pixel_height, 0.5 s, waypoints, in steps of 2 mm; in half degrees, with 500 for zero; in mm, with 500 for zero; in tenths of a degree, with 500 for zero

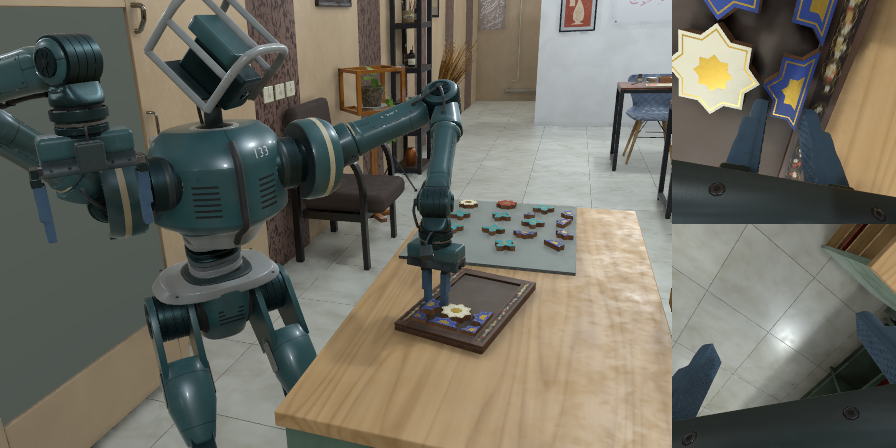R -325 231 724, 0 100 0, 87 0 50, 110. L 184 552 1101, 1 100 -1, -82 2 57, 27. Base. Camera 1384, -2 32 95, 100 5 0

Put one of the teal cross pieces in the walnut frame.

R100222577 L437276431500490500540 B500500500
